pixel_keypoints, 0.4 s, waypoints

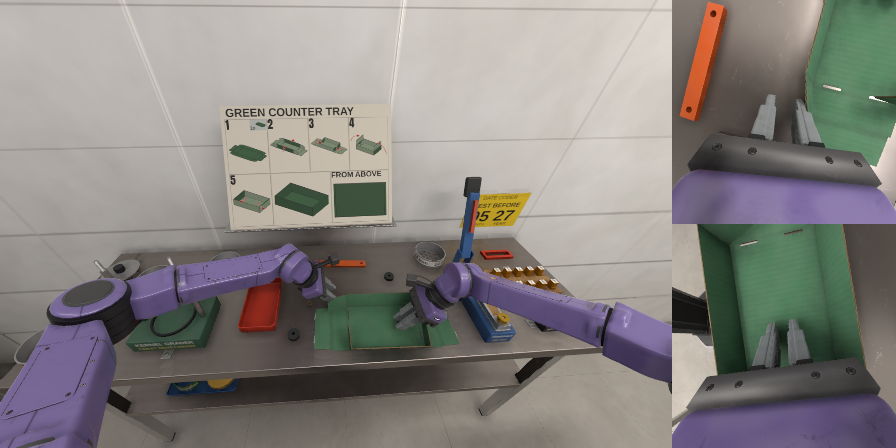R 181 271 653, -56 67 48, -4 -60 80, 16. L -16 210 714, 47 55 69, 13 73 -67, 26. Base. Camera 628, 0 -80 -60

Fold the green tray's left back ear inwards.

R595614513564656512561638511 L479587476503631456501594489 B500500500
